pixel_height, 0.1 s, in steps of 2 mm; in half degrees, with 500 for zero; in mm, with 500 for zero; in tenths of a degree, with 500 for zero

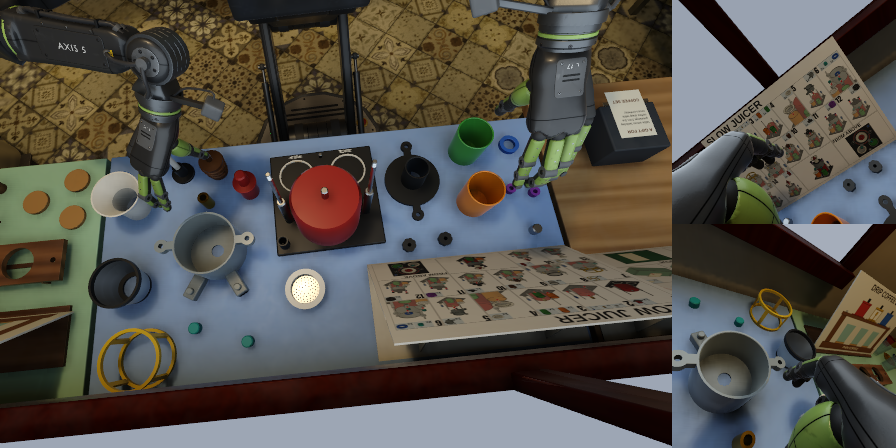R -294 592 267, 2 100 -2, -53 0 -85, 96, tips 15 -12 123, 23 106 124, 6 106 125, -10 40 66, -21 39 59. L 245 456 256, 0 100 0, -13 0 99, 96, tips 15 12 123, 21 -106 124, 4 -106 125, -13 -107 122, -28 -104 102. Base. Camera 1513, -2 96 29, 100 2 0

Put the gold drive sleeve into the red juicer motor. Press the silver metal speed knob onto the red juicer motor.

R178175460502506502500t500500500m500500500r500500500l500500500 L511143529 B500500500
